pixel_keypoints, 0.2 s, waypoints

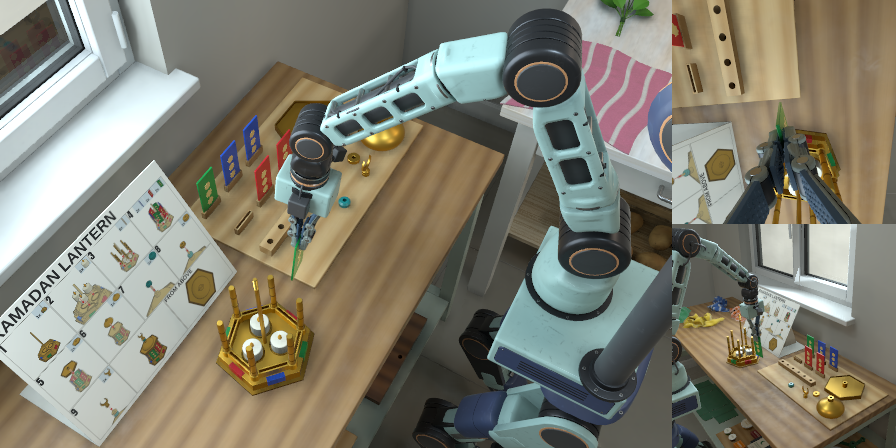R -64 25 1287, -12 58 81, 93 34 -11, 3. Base. Camera 1242, 1 -59 -81

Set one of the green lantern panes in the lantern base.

R503524457487580458496584459 B500500500
